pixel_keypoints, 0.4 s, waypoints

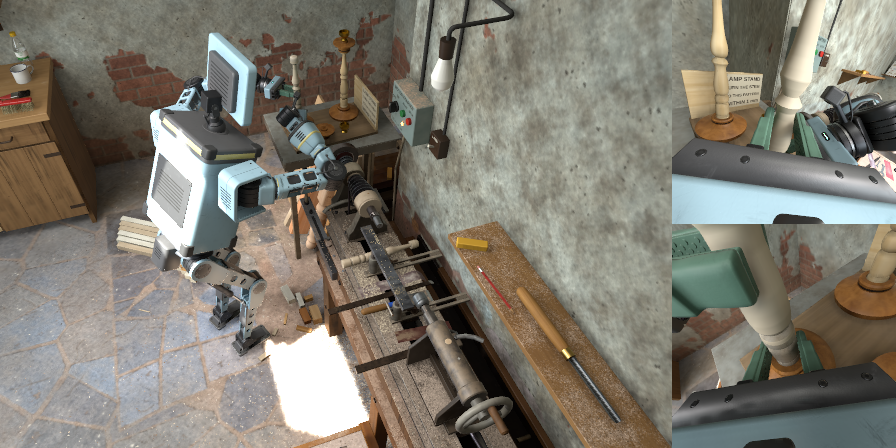R -164 -488 2307, 14 -28 95, 99 11 -12, 34. L -170 -555 2232, 93 28 -24, -37 68 -63, 27. Base. Camera 2450, -1 -69 -72

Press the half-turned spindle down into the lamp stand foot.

R456336500453331501471333499 L434294499458305503460301495 B500500500
